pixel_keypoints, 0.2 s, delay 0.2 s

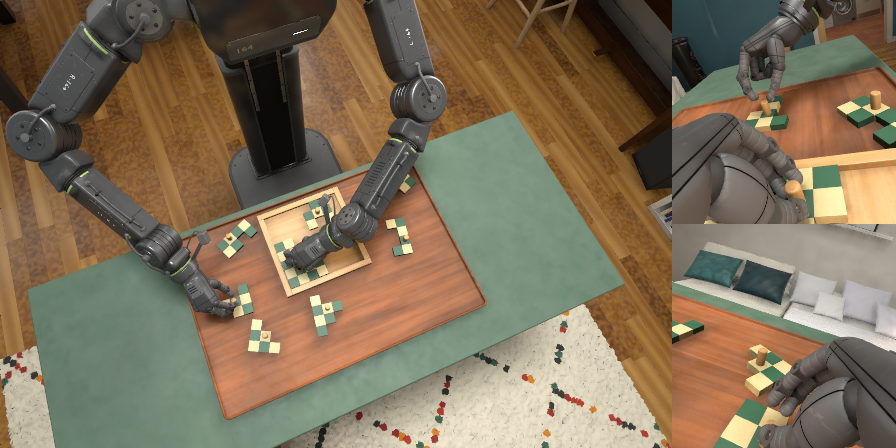R -240 172 950, 47 31 83, 31 82 -48, 14, tips 13 26 105, 20 52 106, 5 53 105, -8 34 55, -18 33 50. L -104 66 1002, -43 9 90, 68 -62 39, 8, tips 13 -28 105, 20 -49 106, 5 -48 106, -8 -34 53, -18 -33 49. Base. Camera 1008, 3 -33 -94

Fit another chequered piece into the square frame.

R358599520396607515397618522t500507500i500491500m500492500r500500500l500500500 L477530477463527481452542478t500504500i500497500m500497500r500500500l500500500 B500500500
